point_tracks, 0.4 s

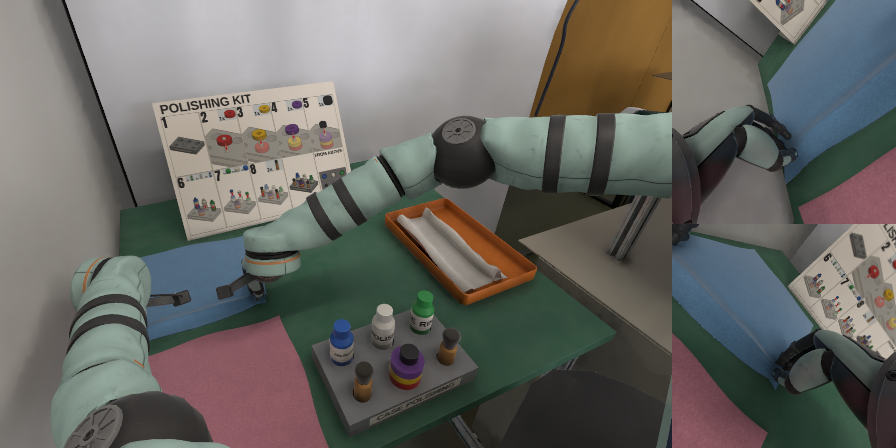R -145 132 715, 0 82 58, -44 -52 73, 0, tips 15 37 101, 18 49 104, 3 47 103. L -335 176 650, -9 84 54, 54 49 -68, 4, tips 13 -32 103, 17 -60 105, 3 -39 104. Base. Camera 532, 0 -82 -58
0: (248.7, 243.2, 0.646)
1: (258.3, 297.8, 0.708)
2: (255.2, 290.7, 0.723)
3: (0.015, 0.037, 0.101)
4: (0.018, 0.049, 0.104)
5: (0.003, 0.047, 0.103)
10: (120.6, 272.7, 0.586)
11: (136.6, 332.7, 0.642)
12: (133.9, 322.9, 0.658)
13: (0.013, -0.032, 0.103)
14: (0.017, -0.060, 0.105)
15: (0.003, -0.039, 0.104)
base: (0.000, 0.000, 0.000)

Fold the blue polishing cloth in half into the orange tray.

0: (248.6, 244.2, 0.647)
1: (258.3, 298.7, 0.709)
2: (255.2, 291.6, 0.723)
3: (0.015, 0.046, 0.098)
4: (0.017, 0.040, 0.101)
5: (0.004, 0.041, 0.103)
10: (120.6, 274.3, 0.587)
11: (136.4, 333.3, 0.644)
12: (134.1, 325.3, 0.657)
13: (0.015, -0.045, 0.097)
14: (0.018, -0.047, 0.102)
15: (0.004, -0.033, 0.102)
